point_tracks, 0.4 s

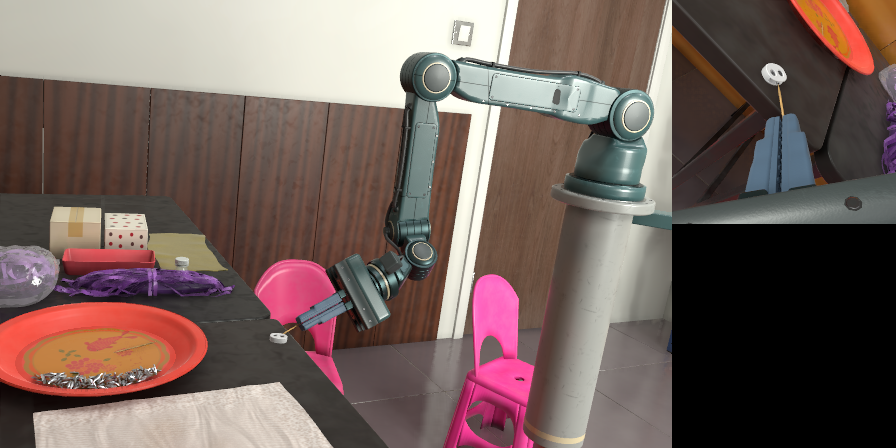R -45 146 1009, -82 39 -42, -46 -88 8, 1. Camera 398, 11 -97 -24
0: (368.9, 285.3, 1.059)
1: (308.6, 325.9, 1.008)
2: (302.2, 313.5, 1.010)

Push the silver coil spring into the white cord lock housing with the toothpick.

0: (368.7, 285.3, 1.056)
1: (308.1, 325.7, 1.005)
2: (301.9, 313.8, 1.007)
